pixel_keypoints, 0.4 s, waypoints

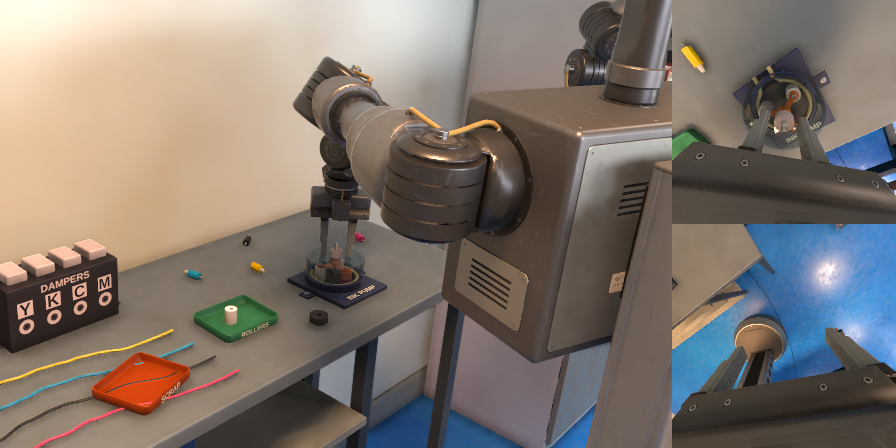R 443 -86 1493, -8 92 38, 86 -13 49, 110. L 1 49 1530, -8 92 38, 100 5 7, 38. Base. Camera 700, 8 -92 -38

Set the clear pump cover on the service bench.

R743340500 L504450500509537500489535500 B500500500
